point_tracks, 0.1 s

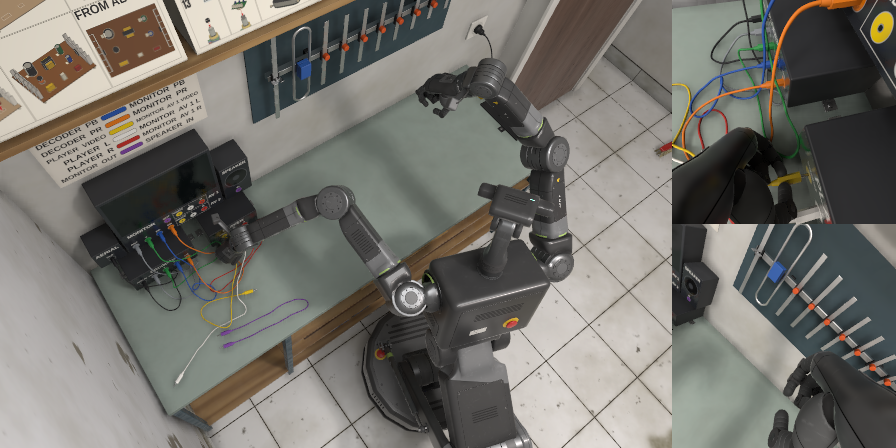R 256 -309 1375, -6 44 89, -71 -65 27, 8, tips 18 31 106, 18 64 108, 7 43 74, -10 40 66, -22 39 60. L -356 64 1709, -1 -23 97, 68 -72 -16, 1, tips 17 -35 106, 19 -56 108, 7 -45 64, -10 -43 56, -22 -42 52. Base. Camera 1604, 6 -44 -89
0: (440.5, 77.7, 1.267)
1: (433.5, 111.8, 1.371)
2: (425.6, 105.8, 1.378)
3: (0.018, 0.031, 0.106)
4: (0.018, 0.064, 0.108)
5: (0.007, 0.043, 0.074)
6: (-0.010, 0.040, 0.066)
7: (-0.022, 0.039, 0.060)
10: (221.8, 252.0, 1.592)
11: (231.1, 239.7, 1.707)
12: (227.1, 244.1, 1.710)
13: (0.017, -0.035, 0.106)
14: (0.019, -0.056, 0.108)
15: (0.007, -0.045, 0.064)
16: (-0.010, -0.043, 0.056)
17: (-0.022, -0.042, 0.052)
base: (0.000, 0.000, 0.000)

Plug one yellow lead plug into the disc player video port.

0: (440.5, 77.7, 1.267)
1: (433.5, 111.9, 1.371)
2: (425.5, 105.7, 1.379)
7: (-0.021, 0.039, 0.060)
10: (221.6, 251.6, 1.592)
11: (230.9, 239.4, 1.708)
12: (227.0, 243.7, 1.711)
13: (0.018, -0.045, 0.101)
14: (0.020, -0.047, 0.102)
16: (-0.010, -0.043, 0.057)
base: (0.000, 0.000, -0.001)
